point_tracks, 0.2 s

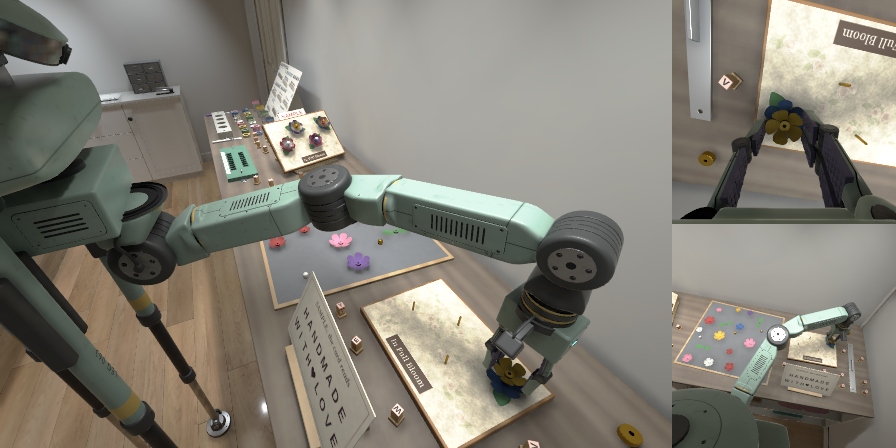R 278 227 486, 4 81 58, -55 -47 69, 45. Base. Camera 1406, -4 -81 -58
0: (538.5, 319.5, 0.416)
1: (532.5, 384.9, 0.463)
2: (493.2, 351.7, 0.508)
base: (0.000, 0.000, 0.000)

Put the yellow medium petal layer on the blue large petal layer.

0: (537.0, 320.9, 0.419)
1: (531.6, 386.1, 0.465)
2: (492.5, 353.1, 0.511)
